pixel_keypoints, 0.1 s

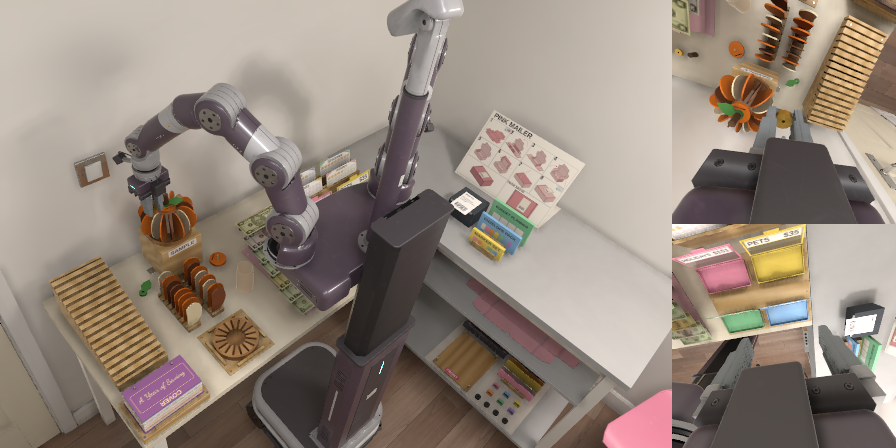R 218 -259 1784, -14 69 71, 71 -43 56, 94. L -492 -44 1453, -13 69 72, -60 53 -61, 23. Base. Camera 1434, 13 -69 -71

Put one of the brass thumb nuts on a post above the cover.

R573337500553391500575373500 L299443466302497472308491463
